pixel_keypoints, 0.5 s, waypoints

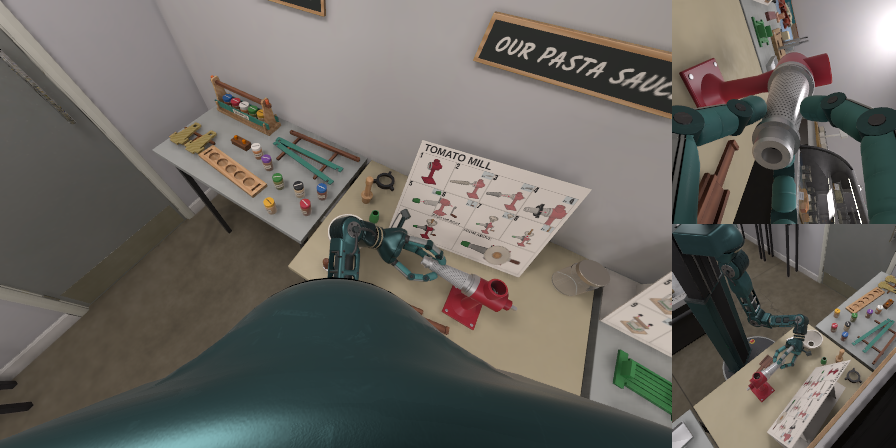R 248 104 625, 88 44 -17, -28 21 -94, 31, tips 0 -24 151, 20 12 152, -21 12 152. Base. Camera 721, 0 -51 -86

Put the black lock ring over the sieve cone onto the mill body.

R535504519577528543577542513t500490501i510505500m490505500 B500500500
